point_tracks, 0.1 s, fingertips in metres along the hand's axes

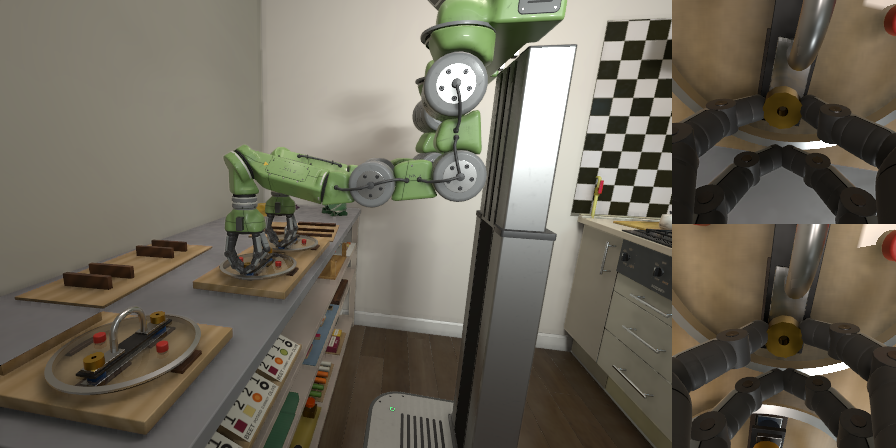R -179 56 1039, -4 98 22, 100 4 -2, 15, tips 19 -15 145, 18 16 146, -18 4 146, -18 -5 146. L -225 107 808, -3 98 21, 100 3 -3, 16, tips 19 15 145, 18 -17 146, -18 -5 146, -18 4 145. Base. Camera 344, 3 -98 -22
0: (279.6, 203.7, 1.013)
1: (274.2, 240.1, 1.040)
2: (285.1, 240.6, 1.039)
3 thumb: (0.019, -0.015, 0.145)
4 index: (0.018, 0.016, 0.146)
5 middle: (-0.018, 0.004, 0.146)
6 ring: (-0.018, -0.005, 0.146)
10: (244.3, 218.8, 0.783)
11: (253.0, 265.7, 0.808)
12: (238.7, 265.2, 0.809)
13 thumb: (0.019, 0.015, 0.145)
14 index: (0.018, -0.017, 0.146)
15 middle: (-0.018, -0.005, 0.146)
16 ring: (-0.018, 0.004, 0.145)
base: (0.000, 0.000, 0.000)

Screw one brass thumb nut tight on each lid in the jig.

0: (278.4, 203.4, 1.011)
1: (275.6, 239.9, 1.039)
2: (281.6, 240.4, 1.035)
3 thumb: (0.018, 0.015, 0.127)
4 index: (0.018, -0.026, 0.117)
5 middle: (-0.018, -0.039, 0.109)
6 ring: (-0.018, 0.038, 0.111)
10: (243.5, 218.2, 0.784)
11: (249.0, 265.3, 0.807)
12: (241.1, 264.5, 0.811)
13 thumb: (0.018, -0.015, 0.128)
14 index: (0.018, 0.026, 0.117)
15 middle: (-0.018, 0.037, 0.111)
16 ring: (-0.018, -0.038, 0.110)
